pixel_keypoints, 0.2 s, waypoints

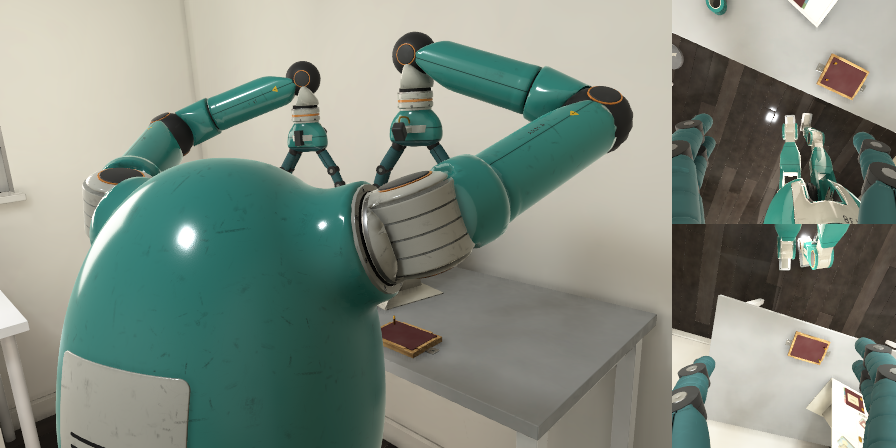R 142 -51 906, 6 97 24, -89 -6 45, 126, tips 0 -75 146, 12 74 147, -12 74 147. L -54 -72 1125, 6 97 24, 89 6 -45, 126, tips 0 75 145, 12 -74 147, -12 -74 147. Base. Camera 539, -6 -97 -24

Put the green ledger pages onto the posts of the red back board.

R578352501621458501541453501 L470366500504450500446448500 B513535469
